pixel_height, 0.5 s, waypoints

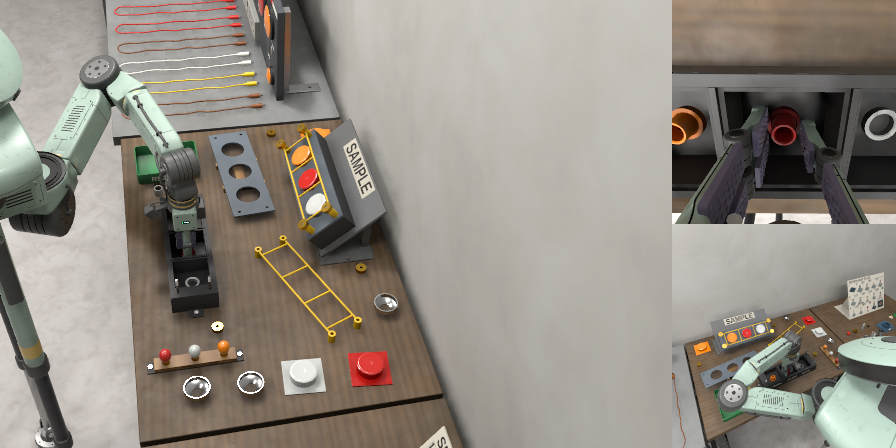R -266 1389 1333, -1 100 0, 22 0 -97, 28. Base. Camera 1423, 4 70 72, 100 -6 0

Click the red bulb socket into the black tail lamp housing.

R186241052 B500500500
